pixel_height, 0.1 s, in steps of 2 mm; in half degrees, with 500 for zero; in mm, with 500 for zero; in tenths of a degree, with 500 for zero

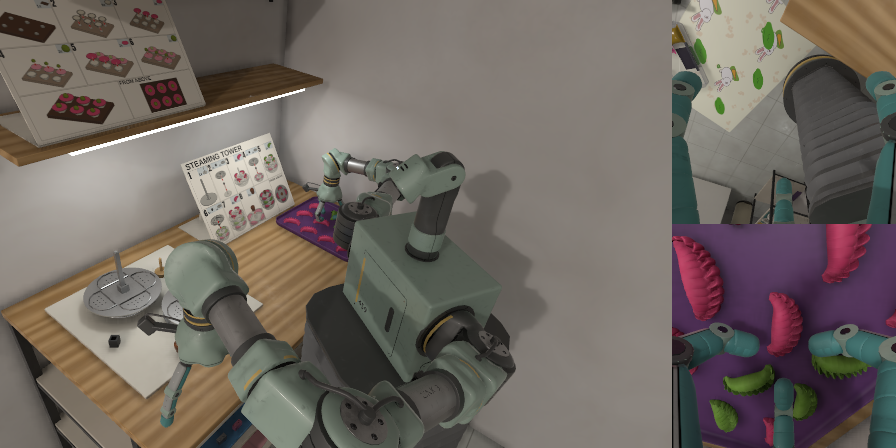R 74 870 1364, 0 100 -1, 57 1 82, 46, tips 0 -31 133, 27 15 133, -27 15 133. L -130 616 433, 0 100 0, -44 0 90, 142, tips 0 82 147, 71 -41 147, -71 -41 147. Base. Camera 1721, 7 55 83, 99 -13 0

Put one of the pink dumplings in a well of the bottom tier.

R325217425500500500501t500500500i500500500m500500500 L209381553
